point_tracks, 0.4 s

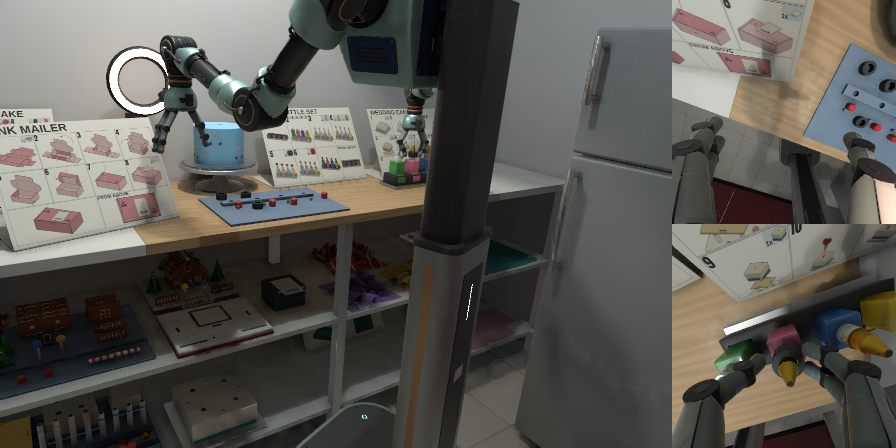R 292 -274 1918, -2 95 31, 96 -7 27, 39, tips 0 -28 145, 12 28 147, -12 28 147. L -405 -211 1314, -6 95 32, 61 -22 76, 126, tips 0 75 145, 12 -74 147, -12 -74 147. Base. Camera 466, 6 -95 -32
0: (413.1, 120.3, 1.880)
1: (403.7, 152.0, 1.910)
2: (417.8, 151.6, 1.926)
3: (0.000, -0.028, 0.145)
4: (0.012, 0.028, 0.147)
5: (-0.012, 0.028, 0.147)
10: (179.9, 96.6, 1.275)
11: (204.2, 140.6, 1.370)
12: (157.5, 146.1, 1.258)
13: (0.000, 0.075, 0.145)
14: (0.012, -0.074, 0.147)
15: (-0.012, -0.074, 0.147)
base: (0.000, 0.000, 0.000)

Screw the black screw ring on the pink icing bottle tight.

0: (413.6, 120.3, 1.875)
1: (409.7, 153.3, 1.890)
2: (412.4, 150.3, 1.943)
5: (-0.012, 0.028, 0.146)
10: (179.9, 96.5, 1.275)
11: (204.2, 140.6, 1.369)
12: (157.5, 146.0, 1.258)
